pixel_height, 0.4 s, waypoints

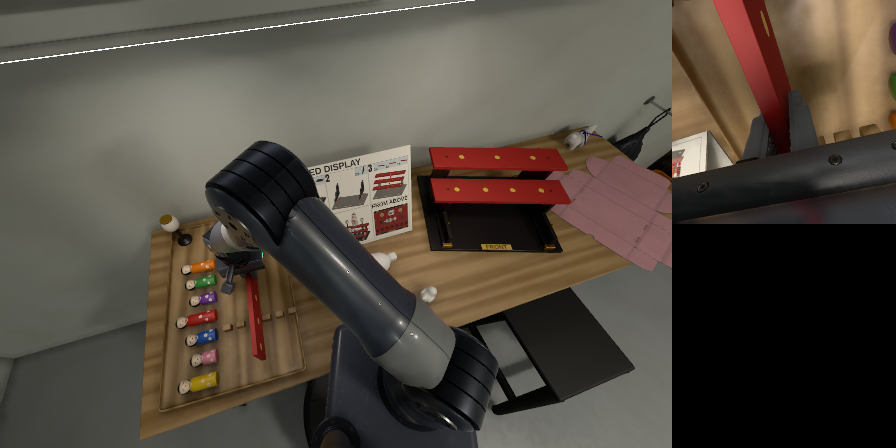R -244 740 301, 0 100 0, -97 0 -25, 12. Base. Head 6 57. Camera 825, 0 84 54, 100 0 0

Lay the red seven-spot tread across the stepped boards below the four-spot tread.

R251255201523489524488
